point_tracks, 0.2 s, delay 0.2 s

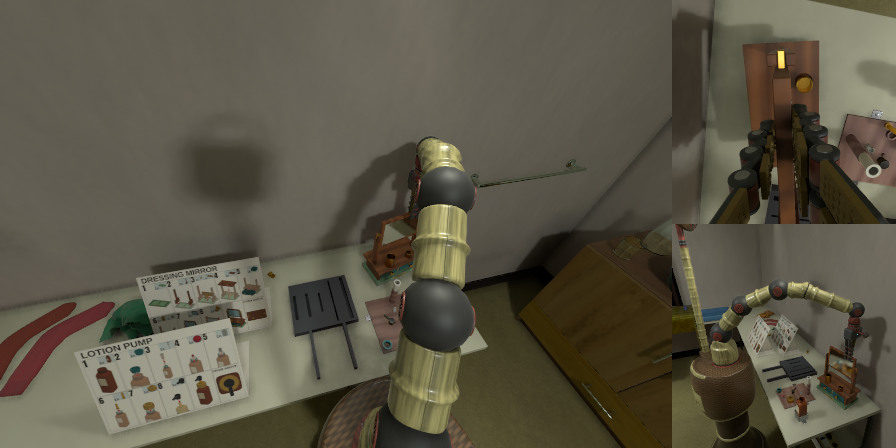R 314 -48 1056, 1 73 68, 45 61 -66, 13. Base. Head -33 43. Camera 1016, 0 -73 -69
0: (418.4, 186.9, 0.974)
1: (409.6, 208.9, 1.066)
2: (414.8, 213.6, 1.045)
base: (0.000, 0.000, 0.000)
head: (-0.579, 0.749)

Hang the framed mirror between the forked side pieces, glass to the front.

0: (417.9, 189.1, 0.981)
1: (410.1, 211.7, 1.069)
2: (413.2, 214.6, 1.056)
